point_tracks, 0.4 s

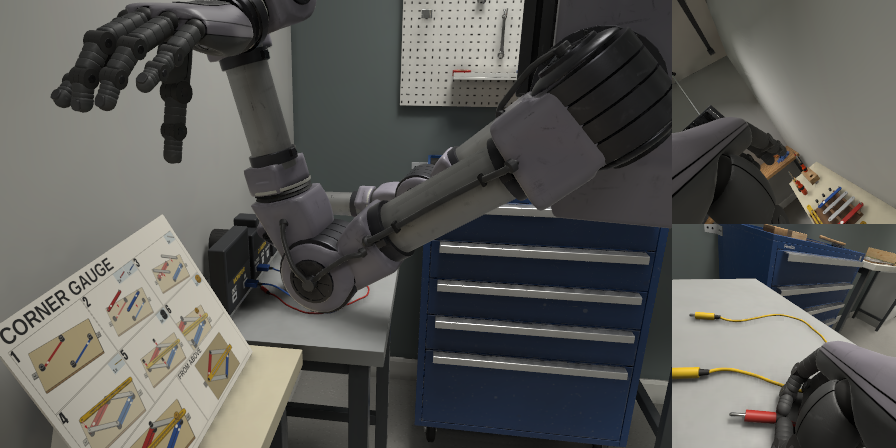R -66 133 1379, -17 77 61, 92 -10 38, 0, tips 15 36 108, 21 51 109, 5 44 71, -11 41 63, -27 38 57. L -168 -81 465, -28 95 -14, 34 24 91, 96, tips 15 12 123, 26 -105 124, 5 -106 125, -16 -106 122, -40 -102 103. Base. Camera 571, 0 -95 -32
0: (315.1, 240.6, 1.305)
1: (304.0, 278.5, 1.375)
2: (311.8, 277.4, 1.382)
3: (0.015, 0.036, 0.108)
4: (0.021, 0.051, 0.109)
5: (0.005, 0.044, 0.071)
6: (-0.011, 0.041, 0.063)
7: (-0.027, 0.038, 0.057)
10: (176.4, -6.8, 0.483)
11: (172.0, 149.2, 0.518)
12: (76.0, 92.3, 0.413)
13: (0.015, 0.012, 0.123)
14: (0.026, -0.105, 0.124)
15: (0.005, -0.106, 0.125)
16: (-0.016, -0.106, 0.122)
17: (-0.040, -0.102, 0.103)
base: (0.000, 0.000, 0.000)

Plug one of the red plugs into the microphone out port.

0: (315.4, 237.8, 1.305)
1: (304.3, 275.9, 1.375)
2: (312.1, 274.8, 1.383)
3: (0.017, 0.045, 0.104)
4: (0.021, 0.044, 0.105)
5: (0.005, 0.044, 0.066)
6: (-0.011, 0.042, 0.058)
7: (-0.027, 0.038, 0.053)
10: (176.7, -6.8, 0.482)
11: (172.3, 149.3, 0.518)
12: (76.3, 92.3, 0.412)
